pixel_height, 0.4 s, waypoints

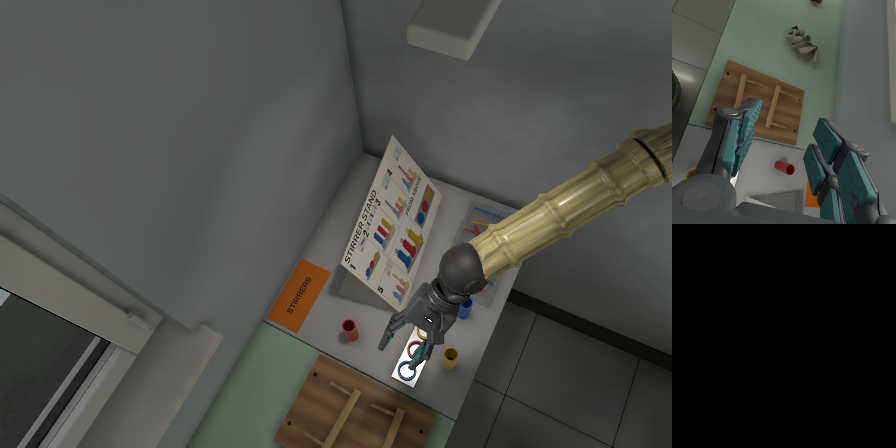R -9 1051 258, -50 78 -37, -81 -28 51, 56. Base. Camera 1467, -12 88 45, 99 13 0

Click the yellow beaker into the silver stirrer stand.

R417359311462537492500 B500500500
